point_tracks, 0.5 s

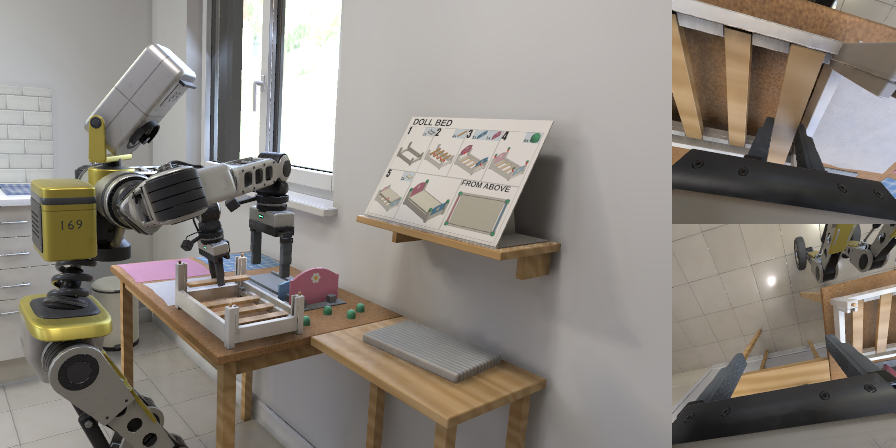R -142 87 1168, -6 98 18, -60 -17 78, 110. L -343 163 1594, 8 96 28, -60 -18 78, 29. Base. Camera 547, 6 -98 -18
0: (270.6, 208.5, 1.147)
1: (284.6, 271.4, 1.117)
2: (254.1, 257.2, 1.219)
10: (211.2, 240.0, 1.561)
11: (213.6, 277.0, 1.613)
12: (220.7, 281.2, 1.575)
base: (0.000, 0.000, 0.000)

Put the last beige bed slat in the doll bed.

10: (211.1, 245.8, 1.565)
11: (214.2, 282.9, 1.614)
12: (220.0, 286.5, 1.582)
